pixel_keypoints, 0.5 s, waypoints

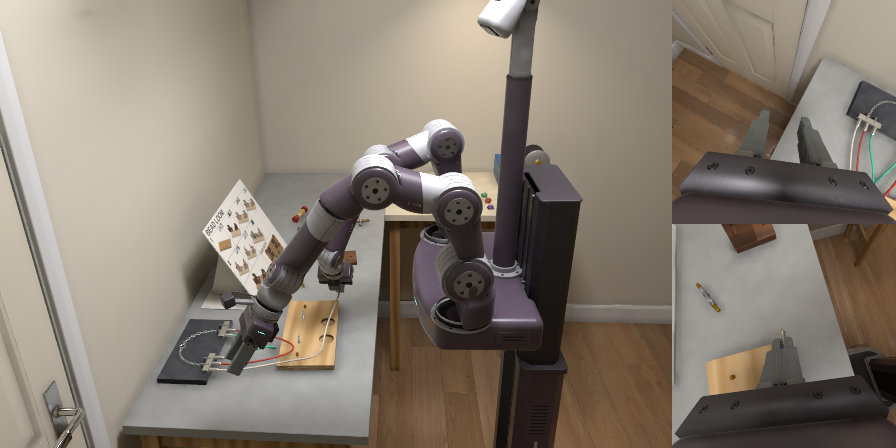R 12 186 1807, 13 48 87, 99 2 -16, 3. L -217 294 1304, -50 84 20, -23 -35 91, 41. Base. Camera 1021, -4 -90 -43

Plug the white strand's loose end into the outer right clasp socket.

R479552479468580477473578482 L425636500 B500500500
